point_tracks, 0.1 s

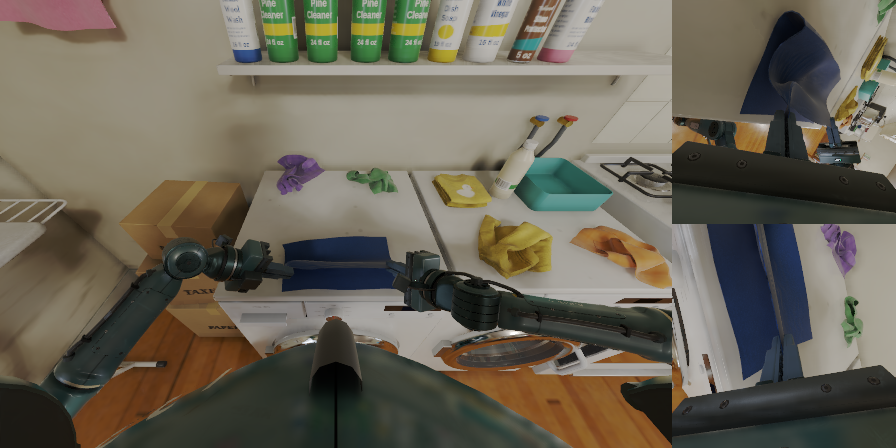R 135 103 541, -39 -11 91, 1 -99 -12, 2. L -115 114 525, 69 27 67, 62 -71 -35, 2. Base. Head 0 45. Camera 1357, 0 -71 -71
0: (429.6, 283.3, 0.432)
1: (390.8, 269.9, 0.542)
2: (391.2, 261.1, 0.540)
10: (235.1, 263.9, 0.445)
11: (288.4, 268.7, 0.521)
12: (283.3, 274.7, 0.529)
base: (0.000, 0.000, 0.000)
head: (0.000, 0.784)

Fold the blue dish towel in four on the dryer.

0: (429.7, 288.4, 0.436)
1: (391.8, 273.6, 0.548)
2: (392.1, 265.7, 0.546)
10: (237.1, 267.1, 0.446)
11: (287.5, 272.9, 0.528)
12: (282.5, 278.3, 0.534)
